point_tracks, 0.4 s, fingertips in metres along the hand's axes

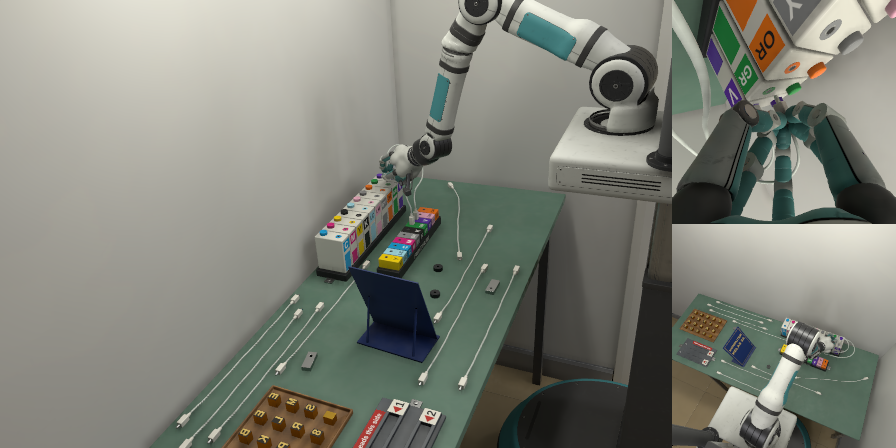R 163 -160 1948, -43 21 88, -44 -90 0, 5, tips 0 -9 142, 14 -3 147, 10 8 143, -6 6 144, -9 -4 152. Base. Camera 1775, -10 -87 -48
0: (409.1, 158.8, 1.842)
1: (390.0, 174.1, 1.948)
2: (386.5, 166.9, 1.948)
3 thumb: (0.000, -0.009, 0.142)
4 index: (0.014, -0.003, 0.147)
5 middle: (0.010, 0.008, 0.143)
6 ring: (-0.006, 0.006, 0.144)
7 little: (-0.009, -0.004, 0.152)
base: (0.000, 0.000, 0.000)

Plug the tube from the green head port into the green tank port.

0: (410.7, 163.3, 1.846)
1: (390.8, 176.9, 1.952)
2: (388.0, 171.0, 1.952)
3 thumb: (0.000, -0.005, 0.139)
4 index: (-0.006, 0.002, 0.133)
5 middle: (0.000, 0.000, 0.136)
6 ring: (0.003, -0.004, 0.135)
7 little: (0.020, 0.006, 0.134)
